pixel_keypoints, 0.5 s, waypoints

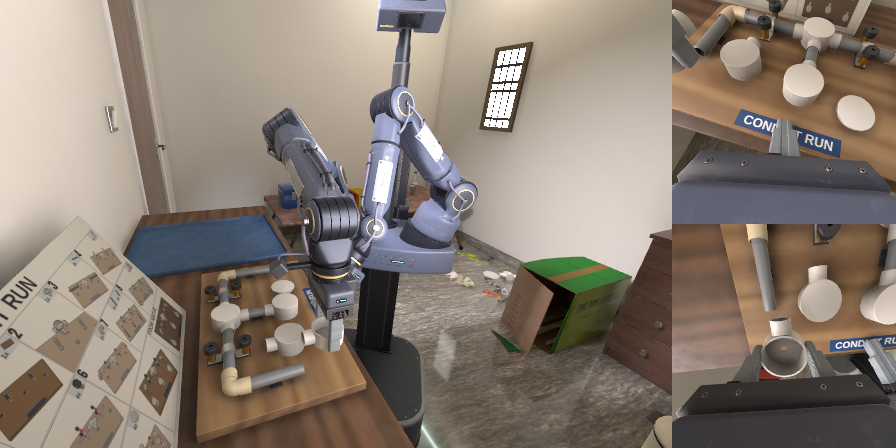R -16 199 560, -4 93 36, -35 -35 87, 59. L -45 188 730, -60 79 -11, -57 -33 75, 0. Base. Camera 478, 4 -93 -36

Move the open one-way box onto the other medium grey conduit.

R454525632458616637451589610 L511564509482621513487628513 B500500500
